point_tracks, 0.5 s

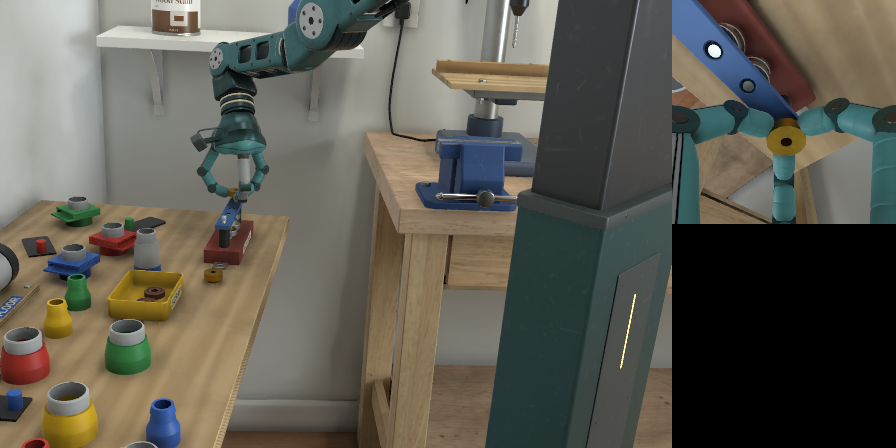R -180 -45 1406, -8 93 35, -33 -36 87, 24, tips 0 -18 135, 18 11 135, -19 11 135. Base. Camera 501, 6 -94 -33
0: (237.5, 133.6, 1.363)
1: (237.8, 202.4, 1.387)
2: (232.4, 194.3, 1.425)
3: (0.000, -0.018, 0.135)
4: (0.018, 0.011, 0.135)
5: (-0.019, 0.011, 0.135)
base: (0.000, 0.000, 0.000)

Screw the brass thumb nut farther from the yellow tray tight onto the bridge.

0: (236.7, 133.1, 1.367)
1: (228.8, 199.5, 1.397)
2: (242.1, 196.9, 1.416)
3: (0.000, -0.010, 0.131)
4: (0.015, 0.002, 0.133)
5: (-0.015, 0.003, 0.132)
